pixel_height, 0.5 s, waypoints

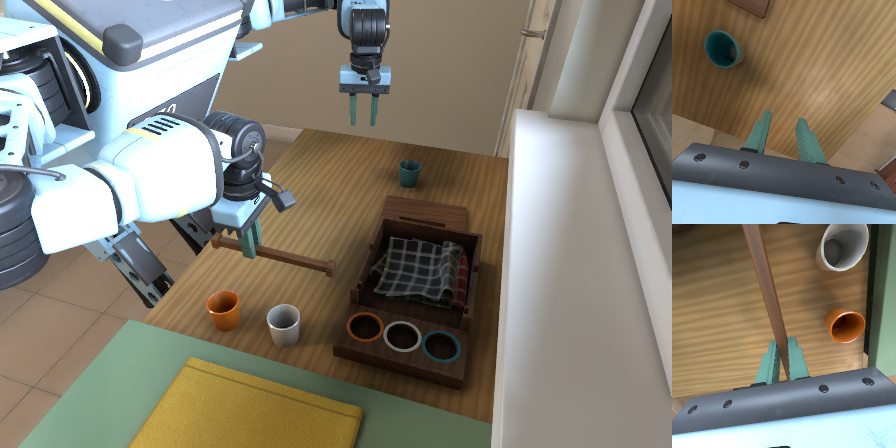R -146 513 585, 1 100 4, -33 4 -94, 13. L 62 474 995, -1 100 -1, -100 -1 9, 35. Base. Camera 605, 0 62 78, 100 0 0

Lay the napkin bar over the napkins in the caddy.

R353230117510499496487 L362119131 B500500500
